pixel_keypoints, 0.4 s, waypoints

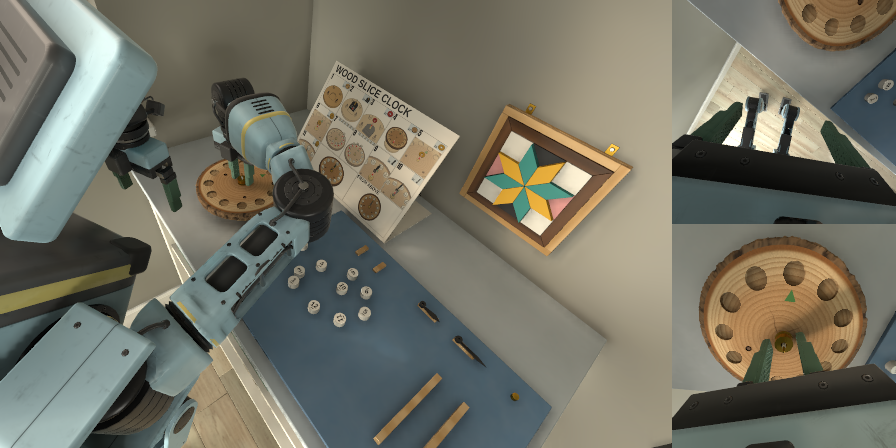R -235 -119 833, -12 68 73, 86 43 -26, 34. L -355 -60 632, -12 68 73, 91 37 -20, 110. Base. Camera 624, 12 -67 -73

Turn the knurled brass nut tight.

R402367501395430483417426518 L294371500 B500500500
